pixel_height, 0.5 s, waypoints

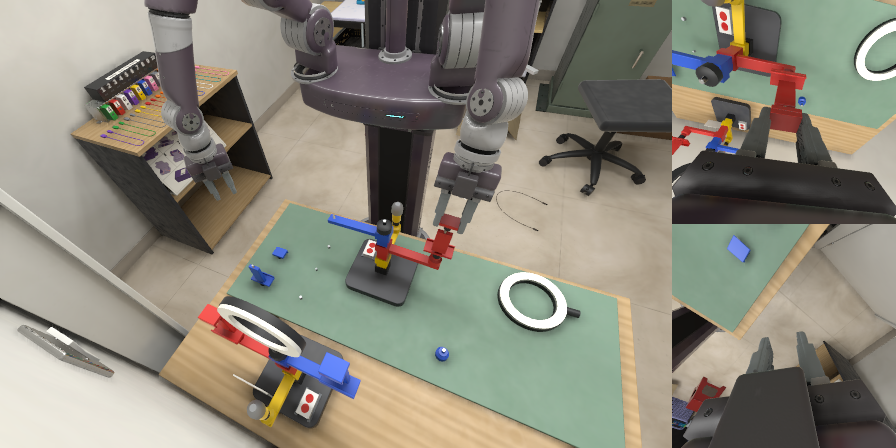R -356 568 589, 1 100 1, -90 1 -43, 33. L 166 489 377, -19 95 -25, 91 7 -42, 35. Base. Camera 765, -8 78 62, 99 11 0

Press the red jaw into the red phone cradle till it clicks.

R224189197 L449219286500500500465 B500499500
